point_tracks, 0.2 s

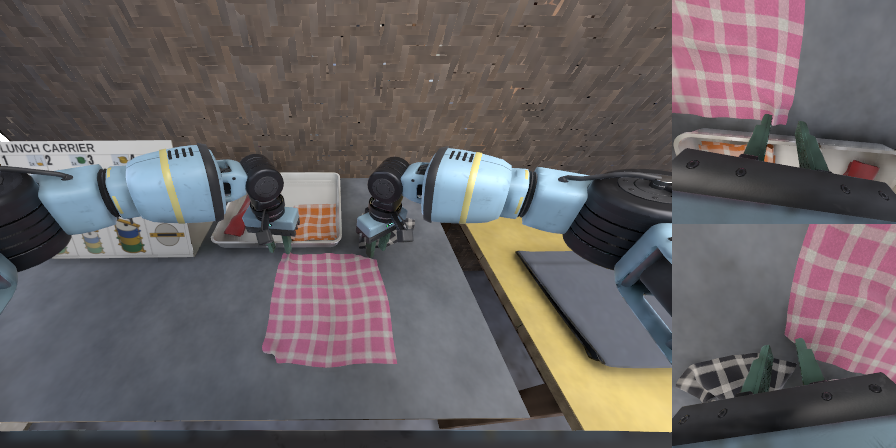R 104 64 580, 0 72 70, -84 38 -40, 31. L -142 60 570, 0 71 71, -99 -8 9, 32. Base. Head 0 46. Camera 1308, 0 -70 -72
0: (382.2, 212.8, 0.496)
1: (382.6, 243.6, 0.590)
2: (367.6, 251.8, 0.570)
10: (269.2, 211.5, 0.485)
11: (269.3, 245.6, 0.572)
12: (289.0, 247.5, 0.567)
base: (0.000, 0.000, 0.000)
head: (0.001, 0.799)

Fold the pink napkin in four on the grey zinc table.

0: (384.6, 210.0, 0.481)
1: (384.2, 241.1, 0.576)
2: (369.6, 250.3, 0.555)
10: (266.1, 207.9, 0.469)
11: (267.1, 242.5, 0.558)
12: (286.7, 245.8, 0.551)
